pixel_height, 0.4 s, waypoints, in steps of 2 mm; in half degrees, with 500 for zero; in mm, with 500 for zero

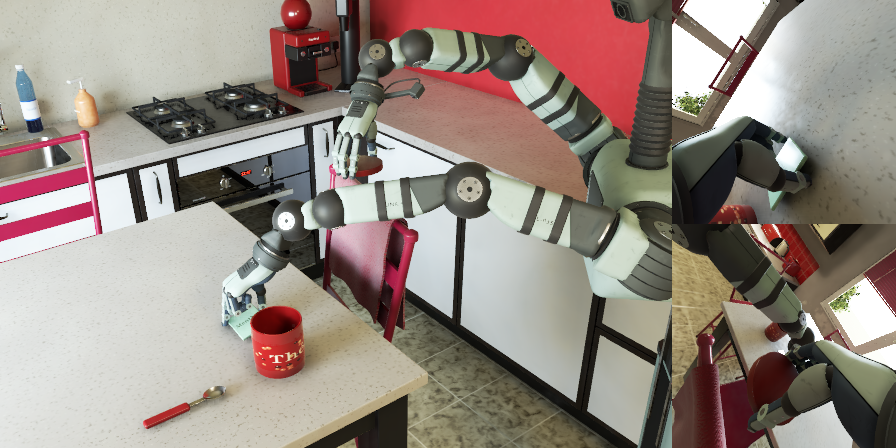R 28 475 1164, 1 100 -3, -51 -2 -86, 79, tips 12 -8 104, 17 83 106, 3 84 106, -10 83 102. L -190 685 993, -1 100 0, 94 1 34, 34, tips 13 -9 106, 13 -76 107, 5 -37 57, -9 -34 51. Camera 1758, -2 46 89, 100 4 0

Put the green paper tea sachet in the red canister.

R360164641500500500486t500517503i499488502m501495501r500500500 L244311540500500499530t500521497i500487497m500500505r500501505
